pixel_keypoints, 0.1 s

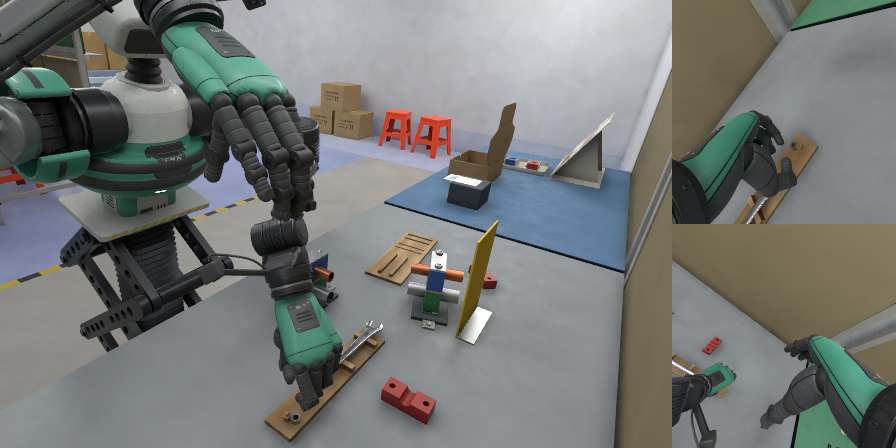R -76 -37 366, -6 91 41, 82 28 -51, 96, tips 15 -12 123, 21 106 124, 4 106 125, -13 107 122, -28 104 102. L -55 235 545, -7 91 41, -48 -39 78, 11, tips 17 -28 106, 18 -65 108, 6 -43 74, -10 -41 66, -21 -39 59. Base. Camera 483, 6 -91 -42

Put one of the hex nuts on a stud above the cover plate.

R414229501t500500500 L460665493454755492464779493t500500500i500498500m500500501r500500500l500500500 B500500500
